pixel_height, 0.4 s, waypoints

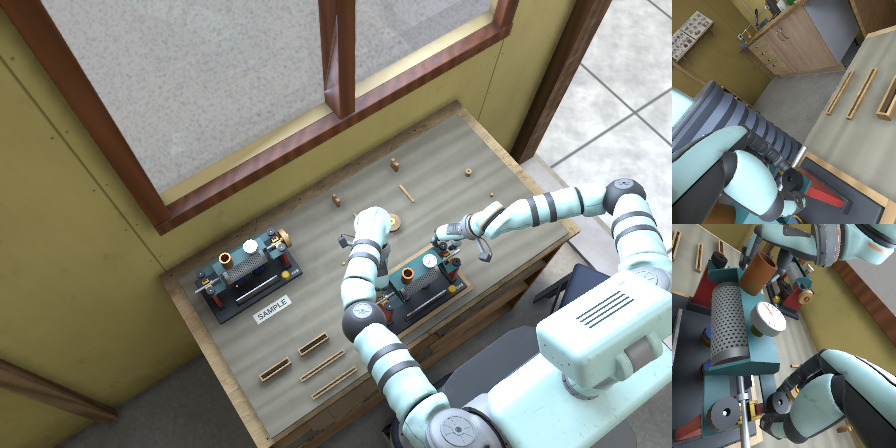R 250 1461 638, 1 100 0, -97 1 25, 14, tips 13 21 105, 13 57 105, 6 37 53. L 68 1458 521, -1 100 -1, -28 0 96, 14, tips 11 -21 104, 13 -57 105, 6 -37 53. Base. Camera 1609, -2 90 44, 100 3 0

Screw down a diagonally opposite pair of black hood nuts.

R443244150499415500501t500498500i500502500m500500506 L376287151501415500501t500501500i500500500m500500500 B500500500
